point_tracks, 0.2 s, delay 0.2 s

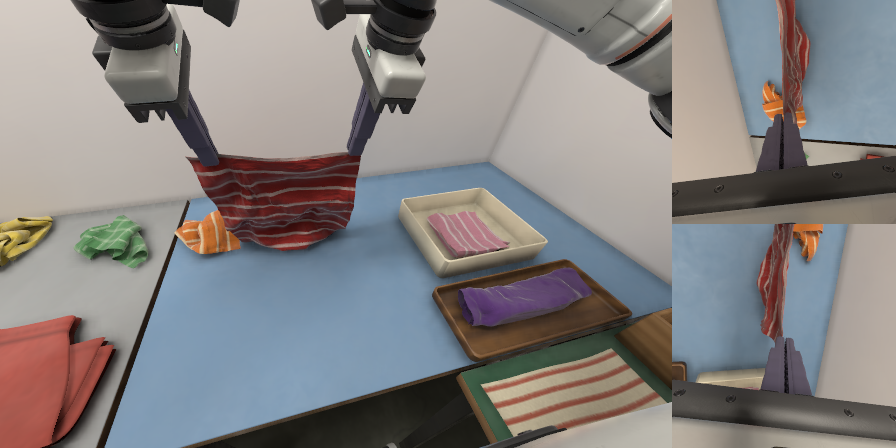R 34 -137 425, -18 45 87, -19 -89 42, 2. L -198 -107 378, -8 45 89, 22 88 -42, 2. Base. Head -15 42. Camera 438, 0 -74 -67
0: (377.7, 77.9, 0.320)
1: (356.1, 149.5, 0.420)
2: (353.3, 140.3, 0.429)
10: (165.8, 78.6, 0.271)
11: (207.4, 159.4, 0.373)
12: (207.4, 148.8, 0.382)
base: (0.000, 0.000, 0.000)
head: (-0.263, 0.732)

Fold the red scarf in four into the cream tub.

0: (387.9, 115.8, 0.307)
1: (364.3, 184.3, 0.402)
2: (361.2, 175.2, 0.412)
10: (166.1, 122.9, 0.257)
11: (208.5, 198.7, 0.354)
12: (208.9, 188.2, 0.364)
head: (-0.264, 0.732)
